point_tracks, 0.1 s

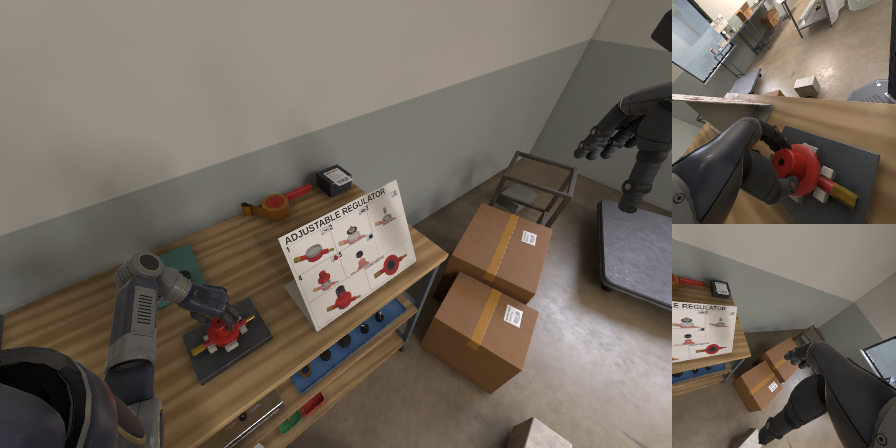R 344 -65 358, 0 72 70, 21 -68 70, 96, tips 15 -12 123, 21 106 124, 4 106 125, -13 107 122, -28 104 102. L -300 259 724, 0 72 70, -100 0 0, 34, tips 14 -21 124, 24 -70 125, 6 -70 125, -10 -43 56, -22 -42 51. Base. Head 12 44. Camera 780, 0 -72 -70
0: (687.2, 69.0, 0.275)
1: (628.8, 200.8, 0.317)
2: (585.9, 149.9, 0.399)
3: (0.015, -0.012, 0.123)
4: (0.021, 0.106, 0.124)
5: (0.004, 0.106, 0.125)
6: (-0.013, 0.107, 0.122)
7: (-0.028, 0.104, 0.102)
10: (203.6, 298.7, 0.640)
11: (208.5, 323.2, 0.724)
12: (229.3, 323.2, 0.724)
13: (0.014, -0.021, 0.124)
14: (0.024, -0.070, 0.125)
15: (0.006, -0.070, 0.125)
16: (-0.010, -0.043, 0.056)
17: (-0.022, -0.042, 0.051)
base: (0.000, 0.000, 0.000)
head: (0.211, 0.769)

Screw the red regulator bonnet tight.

0: (687.5, 68.9, 0.274)
1: (629.0, 200.9, 0.317)
2: (586.0, 149.8, 0.398)
10: (203.1, 299.0, 0.641)
11: (212.5, 320.7, 0.731)
12: (224.0, 327.1, 0.718)
13: (0.015, -0.049, 0.116)
14: (0.023, -0.056, 0.121)
15: (0.006, -0.055, 0.120)
16: (-0.011, -0.043, 0.056)
17: (-0.021, -0.041, 0.051)
